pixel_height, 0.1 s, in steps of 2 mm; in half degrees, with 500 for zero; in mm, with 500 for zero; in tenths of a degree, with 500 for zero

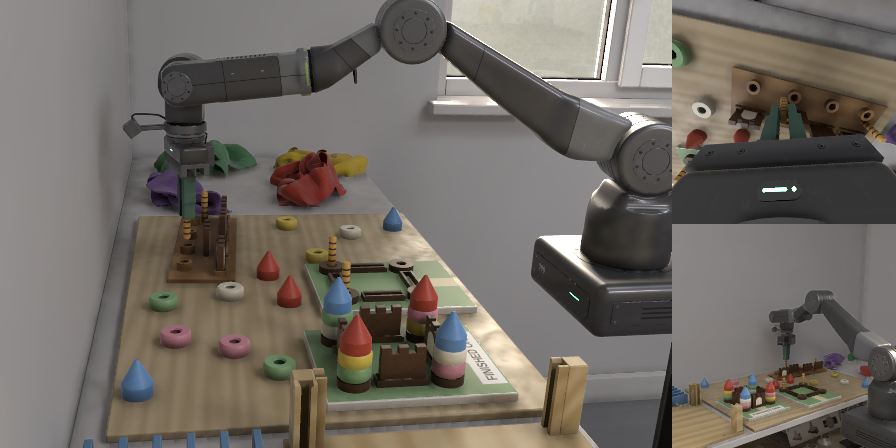R -235 415 1327, 0 100 0, -43 0 90, 12. Base. Camera 1339, 1 31 95, 100 -4 0

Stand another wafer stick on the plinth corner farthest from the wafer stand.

R204192480500500500499
